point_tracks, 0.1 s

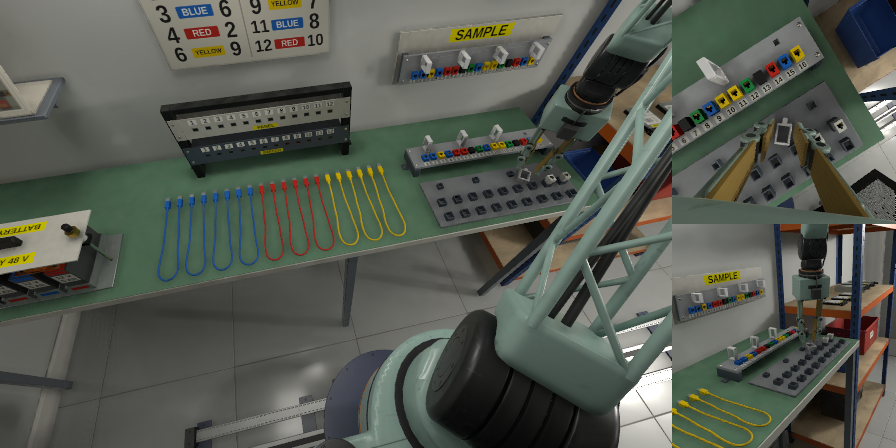R 602 -184 921, 6 45 89, 89 39 -25, 40. Base. Camera 1579, 0 -55 -84
0: (554.0, 135.5, 0.813)
1: (520.6, 159.8, 0.928)
2: (541.1, 166.5, 0.913)
base: (0.000, 0.000, 0.000)

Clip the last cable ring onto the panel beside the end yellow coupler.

0: (551.0, 139.3, 0.826)
1: (518.4, 162.6, 0.941)
2: (538.5, 169.2, 0.926)
